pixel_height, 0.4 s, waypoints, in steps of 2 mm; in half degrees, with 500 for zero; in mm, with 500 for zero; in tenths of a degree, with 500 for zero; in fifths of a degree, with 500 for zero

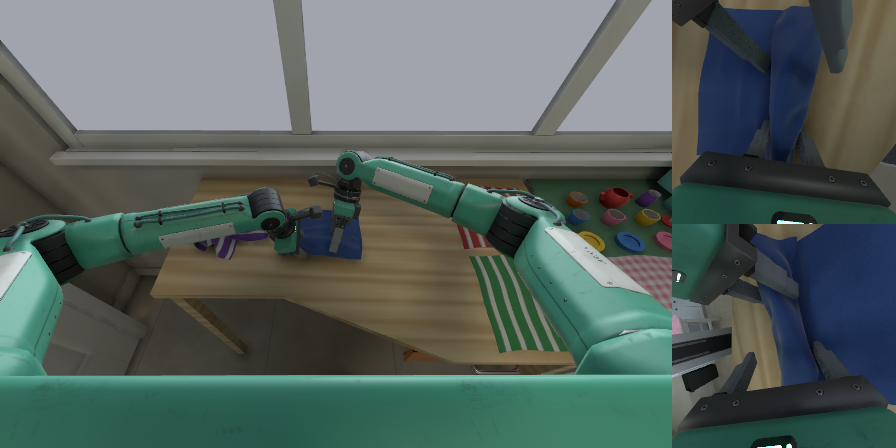R -5 608 418, -25 85 -47, 0 48 88, 83. L -93 633 411, 26 95 17, 2 17 -99, 37. Base. Head 0 52. Camera 1395, 0 79 61, 100 0 0

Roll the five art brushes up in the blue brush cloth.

R333241390525499501499 L302246382500501501499 B500500500 E499500
